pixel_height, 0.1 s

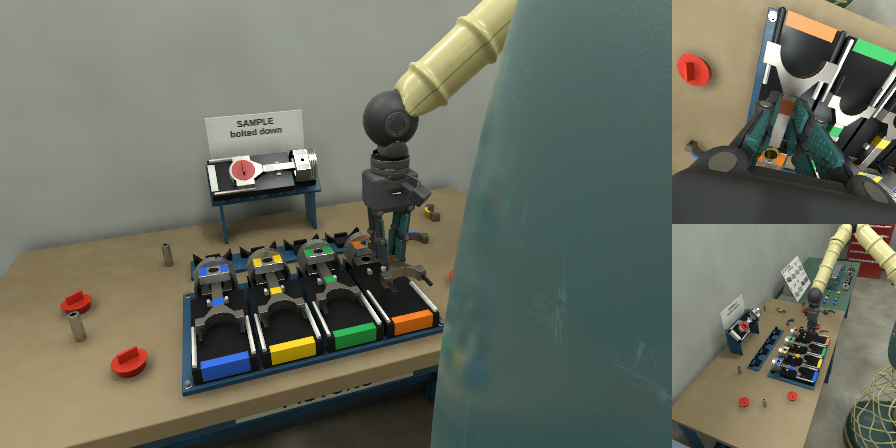R 81 364 686, 0 100 1, -95 0 -31, 19. Base. Camera 473, -1 41 91, 100 4 0

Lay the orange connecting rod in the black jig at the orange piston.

R386260087499501501491 B500500500
